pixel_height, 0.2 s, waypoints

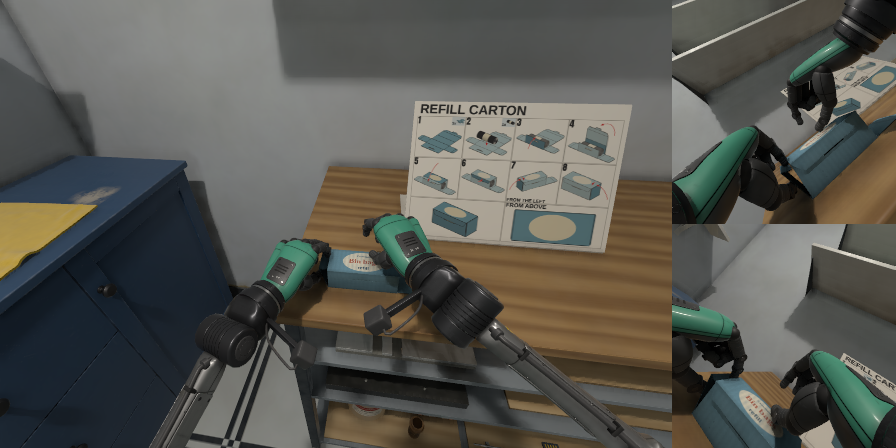R 57 346 392, -26 69 67, -25 -72 65, 14, tips 14 26 124, 15 67 125, 6 43 75, -10 40 66, -21 39 60. L -31 385 382, 38 64 67, -32 77 -55, 13, tips 14 -26 125, 15 -64 125, 6 -44 74, -10 -40 66, -21 -39 60. Base. Camera 427, -1 61 79, 100 2 0

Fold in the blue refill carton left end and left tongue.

R370245072499500500519t500481502i500501500m500500500r500500499l501500499 L326258048500500500509t502505500i499491501m499500500r500500500l501500500 B500500500
